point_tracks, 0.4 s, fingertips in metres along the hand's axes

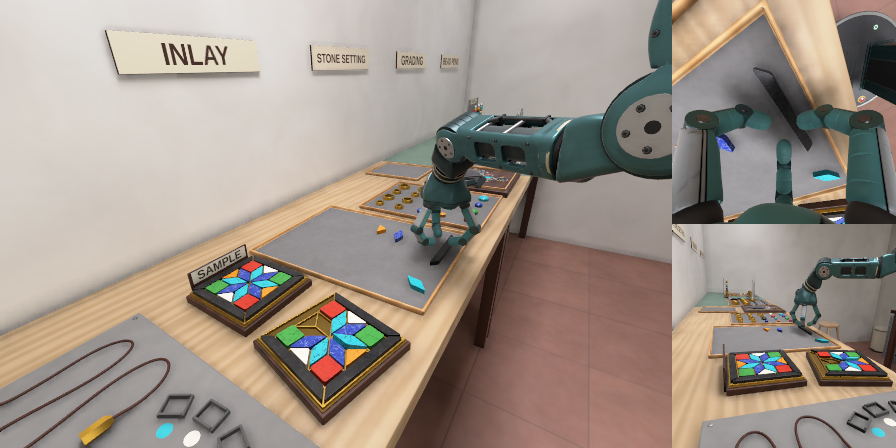R 222 40 680, 5 91 41, -8 42 -91, 33, tips 0 -25 136, 21 12 136, -22 12 136. Base. Camera 352, -5 -91 -41
0: (444.4, 187.9, 0.630)
1: (436.5, 236.0, 0.704)
2: (442.0, 247.6, 0.656)
3 thumb: (0.000, -0.025, 0.136)
4 index: (0.021, 0.012, 0.136)
5 middle: (-0.022, 0.012, 0.136)
base: (0.000, 0.000, 0.000)

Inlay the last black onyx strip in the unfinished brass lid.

0: (446.0, 189.6, 0.629)
1: (438.0, 237.6, 0.703)
2: (443.6, 249.4, 0.655)
3 thumb: (0.000, -0.025, 0.137)
4 index: (0.022, 0.013, 0.137)
5 middle: (-0.021, 0.013, 0.136)
